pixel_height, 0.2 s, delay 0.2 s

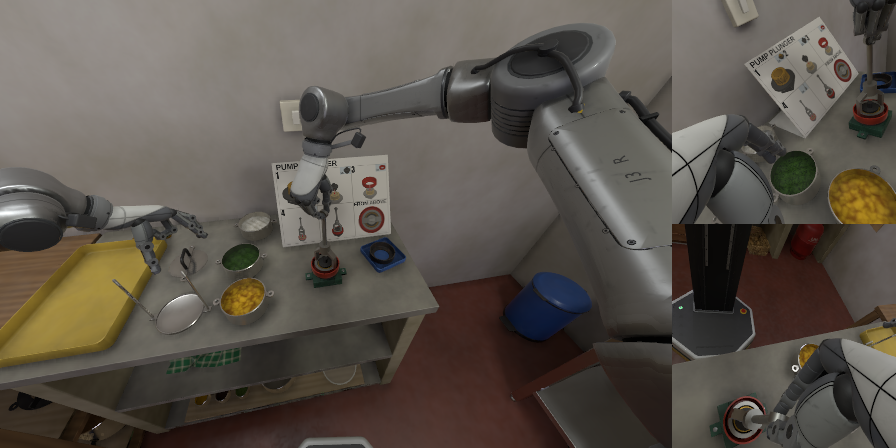R -33 345 452, 23 94 25, -61 34 -72, 0, tips 16 37 134, 18 57 134, 7 48 67, -11 47 60. L -360 381 358, 23 97 -8, -34 0 -94, 102, tips 9 8 133, 25 -110 136, 7 -111 135, -11 -43 71. Base. Camera 604, 0 65 76, 100 0 0

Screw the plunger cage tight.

R321211258502604501500t503523491i503484493m500500500r500499500 L179249223500500500501t500500500i500500500m500500500r500500500 B500500500
